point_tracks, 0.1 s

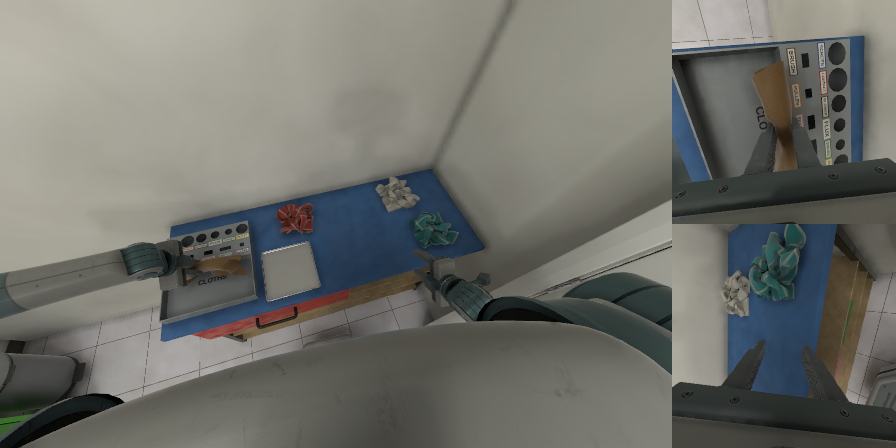R 272 126 790, -15 -22 96, 15 96 24, 61. L -465 146 790, -9 24 97, -26 -94 21, 24. Base. Head -12 58. Camera 1611, 0 -53 -85
0: (437.4, 276.5, 0.674)
1: (416.0, 249.6, 0.780)
2: (417.7, 271.9, 0.799)
10: (174.9, 264.4, 0.674)
11: (194.2, 260.4, 0.795)
12: (196.0, 273.3, 0.786)
base: (0.000, 0.000, 0.000)
head: (-0.210, 1.014)

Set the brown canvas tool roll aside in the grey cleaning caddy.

0: (437.5, 276.6, 0.674)
1: (416.1, 249.6, 0.780)
2: (417.8, 272.0, 0.799)
10: (175.3, 267.4, 0.673)
11: (195.0, 265.2, 0.792)
12: (196.3, 275.6, 0.784)
